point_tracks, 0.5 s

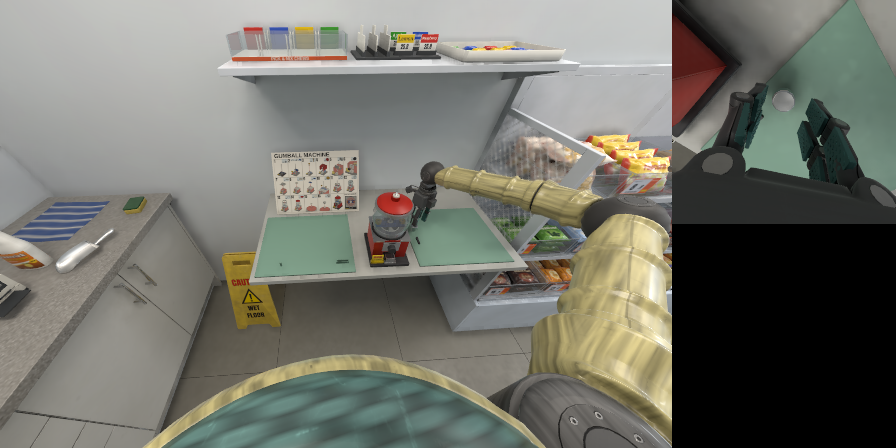R 364 -26 1004, 0 72 69, 84 -38 40, 49. Base. Head -14 44. Camera 763, 0 -72 -70
0: (423.5, 195.8, 0.921)
1: (410.8, 220.2, 0.991)
2: (421.4, 214.5, 1.018)
base: (0.000, 0.000, 0.000)
head: (-0.242, 0.768)

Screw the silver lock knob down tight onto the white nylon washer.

0: (420.9, 203.5, 0.950)
1: (408.7, 226.7, 1.019)
2: (419.0, 221.0, 1.047)
